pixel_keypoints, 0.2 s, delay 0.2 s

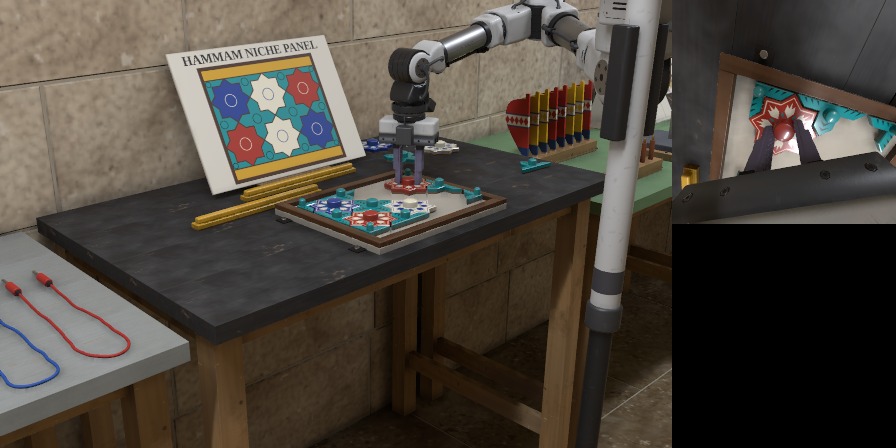R 146 -94 1617, 2 94 34, 95 9 -31, 28. Base. Camera 504, -2 -94 -34

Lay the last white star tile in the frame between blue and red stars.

R572337499557422500586426498 B500500500
